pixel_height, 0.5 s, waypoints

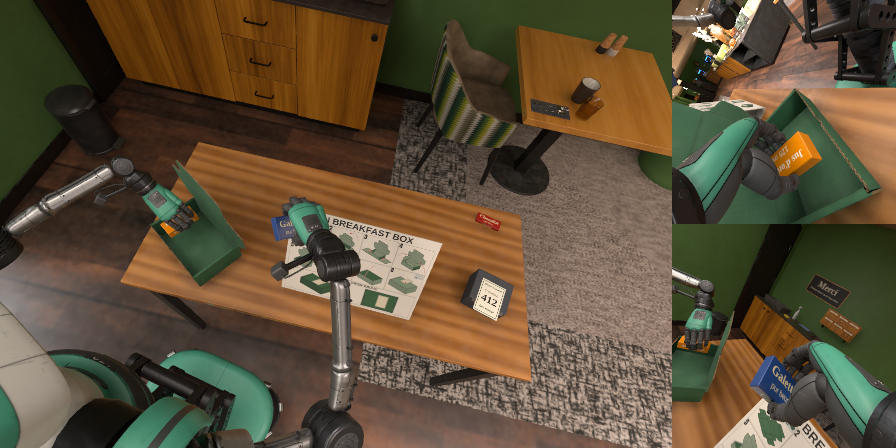R -44 700 378, -27 90 33, -30 -41 86, 49, tips 15 13 124, 20 77 126, 3 77 125, -12 74 122, -27 72 109. L -407 944 509, 15 98 15, -70 0 71, 41, tips 15 -18 125, 21 -74 125, 4 -75 125, -12 -75 122, -27 -71 110. Base. Camera 1065, 8 87 48, 100 -9 0

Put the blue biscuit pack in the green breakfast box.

R291224365500500500485t501514499i500492498m500495499r500499500l500500500 L187231040500500500485t500483497i500510498m500504499r500502500l500500500 B500500500
